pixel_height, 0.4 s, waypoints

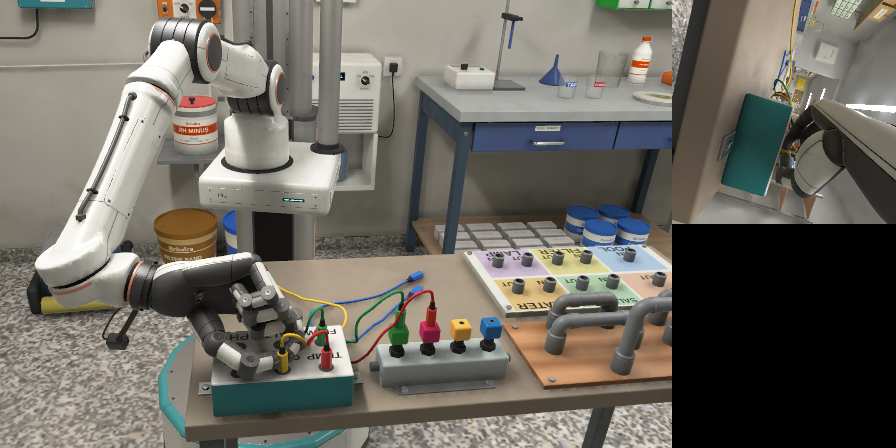R -47 477 580, 70 33 -64, 70 -10 71, 0, tips 20 54 154, 26 80 157, 9 64 89, -14 61 79, -31 60 72. Base. Camera 547, 1 43 90, 100 -3 0

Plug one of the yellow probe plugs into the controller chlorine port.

R286361072497500500500t506517491i504481489m500500500r499500499l500500499 B500500500
